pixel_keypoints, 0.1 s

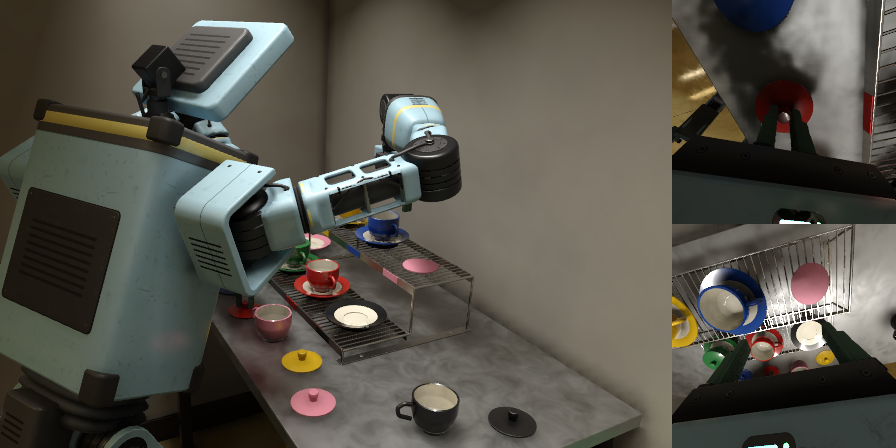R 133 -56 1357, -2 95 31, 48 29 -83, 100. L -219 187 1405, -4 95 32, 100 5 -3, 18. Base. Camera 666, 3 -95 -32

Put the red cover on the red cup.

R559387500542454500571473500 L408545500413614500405614500 B500500500
